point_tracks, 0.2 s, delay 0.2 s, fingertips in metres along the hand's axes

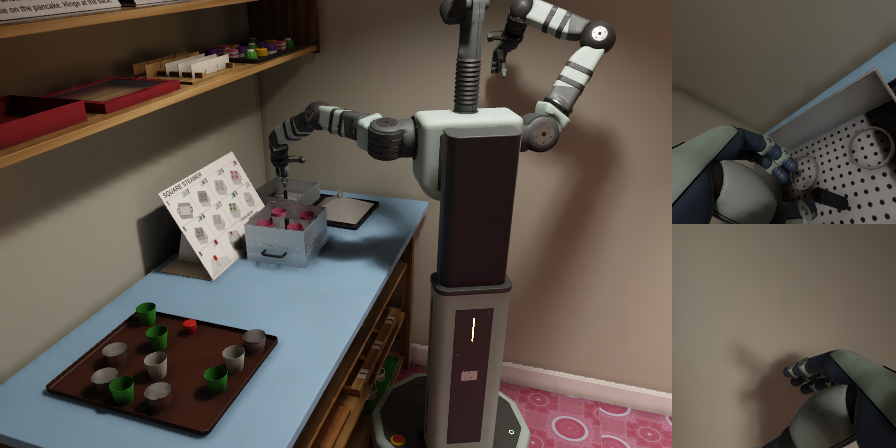R 530 -492 1875, 2 91 41, -7 -40 91, 81, tips 13 -10 103, 18 89 104, 3 90 105, -11 90 102. L -196 -160 2205, 2 89 46, 9 46 -89, 28, tips 13 -19 105, 20 -59 105, 5 -59 105, -9 -34 55. Base. Camera 863, -3 -91 -42
0: (501.4, 33.1, 1.826)
1: (503.1, 74.4, 1.829)
2: (493.1, 69.3, 1.921)
3 thumb: (0.013, -0.010, 0.103)
4 index: (0.018, 0.089, 0.104)
5 middle: (0.003, 0.090, 0.105)
6 ring: (-0.011, 0.090, 0.102)
10: (281.9, 151.5, 2.150)
11: (283.8, 183.6, 2.184)
12: (283.7, 178.8, 2.226)
13 thumb: (0.013, -0.019, 0.105)
14 index: (0.020, -0.059, 0.105)
15 middle: (0.005, -0.059, 0.105)
16 ring: (-0.009, -0.034, 0.055)
base: (0.000, 0.000, 0.000)

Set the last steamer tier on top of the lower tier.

0: (501.6, 33.1, 1.826)
1: (503.2, 74.4, 1.829)
2: (493.2, 69.3, 1.921)
10: (282.2, 157.5, 2.159)
11: (284.2, 189.4, 2.193)
12: (284.0, 184.5, 2.236)
